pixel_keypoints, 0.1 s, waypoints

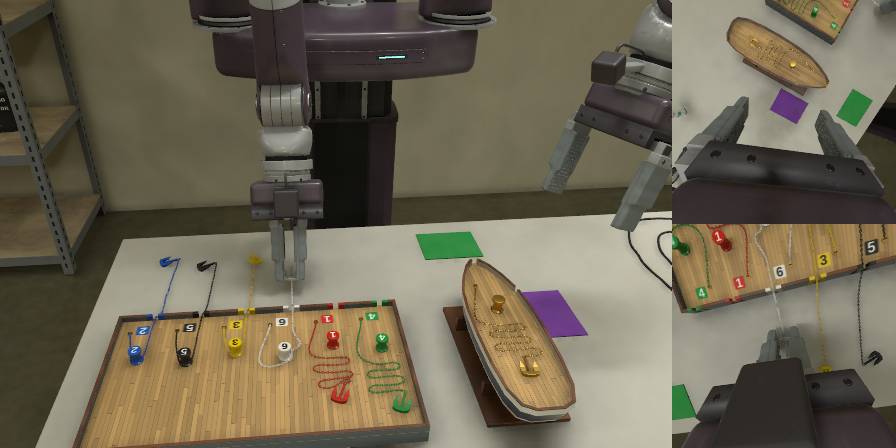R -63 63 780, 2 99 15, -100 3 -3, 18. L 284 -28 636, -32 89 32, -41 -43 81, 94. Camera 493, 0 -85 -52

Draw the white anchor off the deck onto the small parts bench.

R451432528465556530444558529 L802310499714435499791495499
